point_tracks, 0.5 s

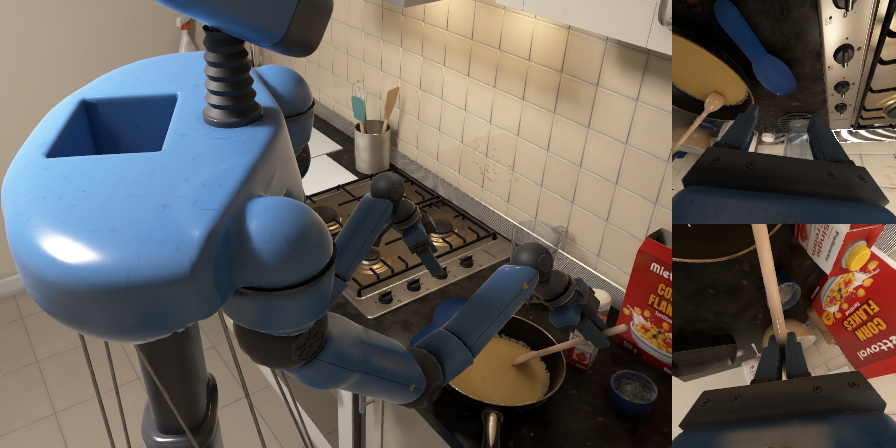R 511 218 1252, 69 66 30, 43 -70 57, 12. L 225 83 1509, 51 71 49, -4 -55 84, 70. Base. Camera 1066, -2 -84 -55
0: (563.8, 297.2, 1.216)
1: (598.4, 343.0, 1.243)
2: (601.7, 329.7, 1.261)
10: (408.4, 222.2, 1.450)
11: (428.9, 247.6, 1.546)
12: (435.3, 270.5, 1.471)
base: (0.000, 0.000, 0.000)

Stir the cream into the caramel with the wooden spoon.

0: (543.2, 307.2, 1.194)
1: (579.7, 351.0, 1.224)
2: (582.0, 342.4, 1.235)
10: (408.4, 222.2, 1.450)
11: (428.8, 247.6, 1.546)
12: (435.2, 270.5, 1.471)
